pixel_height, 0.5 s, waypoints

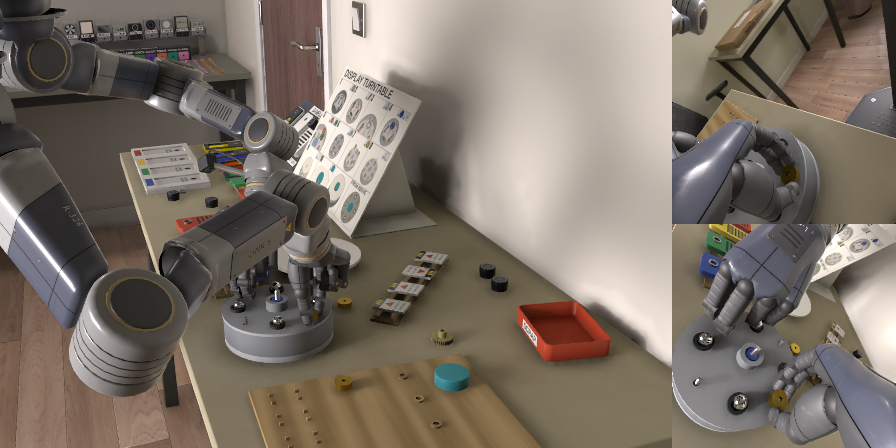R -48 532 1022, 0 100 0, 21 0 98, 16, tips 15 31 124, 23 63 125, 7 62 125, -10 41 57, -22 41 51. L -147 532 1110, 0 100 0, 21 0 98, 15, tips 16 -32 124, 24 -63 125, 6 -62 124, -10 -41 57, -22 -41 52. Base. Camera 596, -1 36 93, 100 2 0

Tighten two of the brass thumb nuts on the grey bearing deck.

R309310066500582500485t501516495i499492497m499492497r500501499l500500499 L247286065500582500485t500485495i499509497m500506498r499498499l500500500 B500500500
